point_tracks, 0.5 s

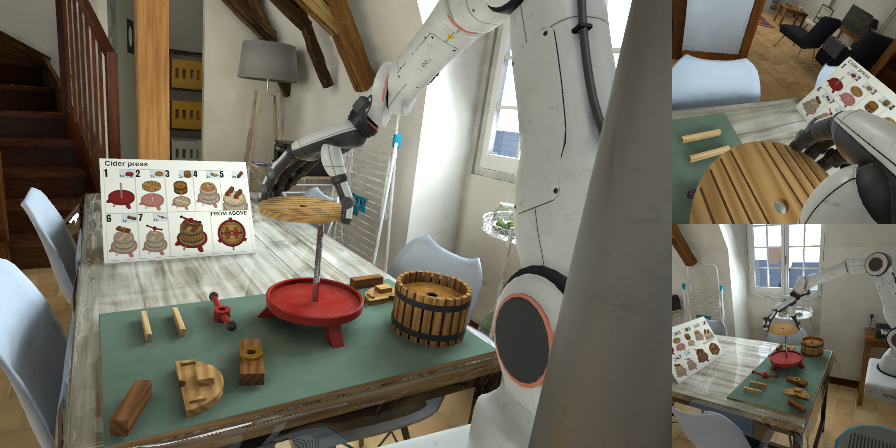R -64 -30 899, -19 98 12, -89 -22 39, 136, tips 21 -26 169, 30 161 169, 5 162 169, -18 159 167, -40 156 140. Base. Camera 463, 9 -96 -25
0: (314.2, 148.6, 0.885)
1: (338.1, 216.2, 0.868)
2: (270.8, 200.2, 0.930)
3: (0.021, -0.026, 0.169)
4: (0.030, 0.161, 0.169)
5: (0.005, 0.162, 0.169)
6: (-0.018, 0.159, 0.167)
7: (-0.040, 0.156, 0.140)
base: (0.000, 0.000, 0.000)

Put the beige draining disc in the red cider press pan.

0: (332.5, 157.9, 0.902)
1: (356.9, 224.1, 0.885)
2: (289.4, 208.6, 0.946)
3: (0.021, -0.016, 0.172)
4: (0.029, 0.149, 0.173)
5: (0.006, 0.161, 0.169)
